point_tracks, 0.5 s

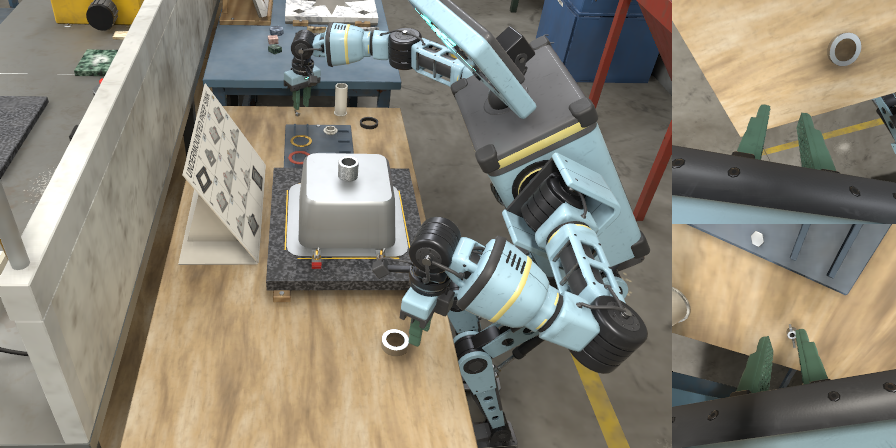R -113 -389 2095, -7 73 68, -79 37 -48, 26. L 152 194 1169, -4 77 64, 50 -54 68, 31. Base. Camera 1076, 3 -77 -63
0: (301.6, 69.8, 2.014)
1: (306.1, 100.9, 2.106)
2: (294.3, 104.9, 2.084)
10: (427.2, 283.1, 1.093)
11: (424.4, 321.4, 1.186)
12: (412.9, 339.7, 1.152)
base: (0.000, 0.000, 0.000)

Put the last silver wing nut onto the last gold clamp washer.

0: (301.2, 70.8, 2.017)
1: (305.7, 101.9, 2.109)
2: (294.0, 105.8, 2.086)
10: (427.3, 283.0, 1.093)
11: (424.5, 321.3, 1.186)
12: (413.0, 339.6, 1.152)
